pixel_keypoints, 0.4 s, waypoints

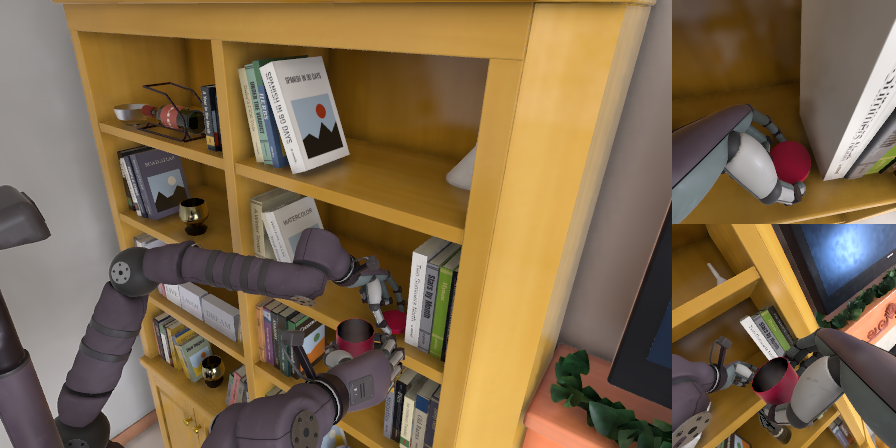R 32 197 733, -6 -6 100, 99 -10 5, 54, tips 14 8 140, 21 76 141, 4 77 141, -13 75 137, -27 71 121. L 124 204 947, 43 89 15, -48 37 -80, 39, tips 14 -5 140, 15 -81 141, 7 -37 65, -10 -36 58, -23 -35 52. Camera 1934, 1 -90 -43

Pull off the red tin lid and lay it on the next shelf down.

R527719500500680500536674499t501538490i499476494m500486496r501494498l500500500 L533568500549656492564627508t501514500i500486500m500501507r500502506l501502505
